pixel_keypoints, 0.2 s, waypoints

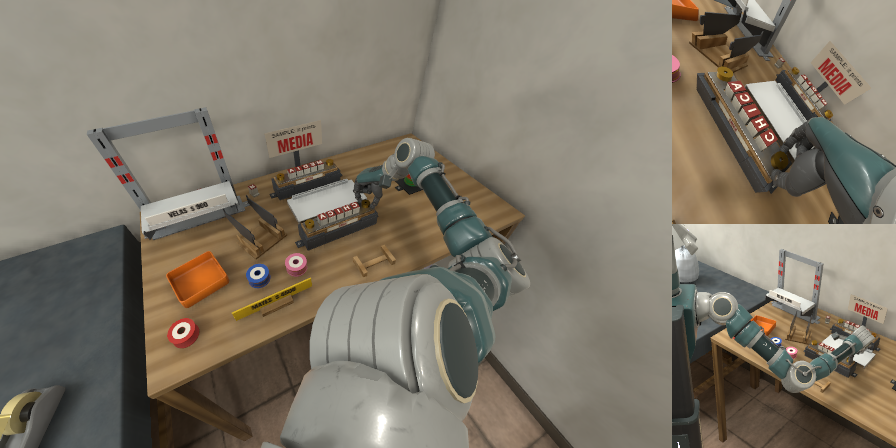R 92 -66 841, -1 69 72, -81 -43 40, 15, tips 14 27 125, 16 68 125, 7 45 63, -11 43 56, -22 42 50. Base. Head -72 47. Camera 1444, 0 -68 -73

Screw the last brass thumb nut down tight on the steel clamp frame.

R533416499533466505525465494t501506500i500501500m500498511r501498510l501497509 B500500500 E500500
